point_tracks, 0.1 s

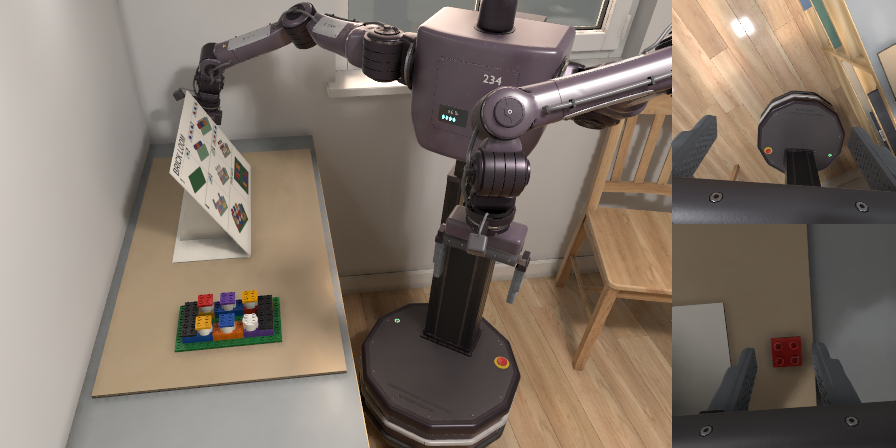R -411 -251 1700, -24 78 57, -13 -61 78, 46. L 222 91 880, 0 78 62, -87 -30 38, 110. Base. Camera 1730, 0 -78 -62
0: (206.4, 107.1, 1.631)
1: (201.7, 147.4, 1.674)
2: (202.9, 136.8, 1.725)
10: (486.4, 221.3, 0.805)
11: (435.3, 266.5, 0.904)
12: (513.9, 294.2, 0.855)
base: (0.000, 0.000, 0.000)

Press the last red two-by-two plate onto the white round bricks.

0: (205.7, 108.1, 1.631)
1: (200.7, 148.4, 1.674)
2: (202.1, 137.7, 1.725)
10: (486.9, 221.0, 0.805)
11: (435.7, 266.2, 0.905)
12: (514.3, 293.9, 0.855)
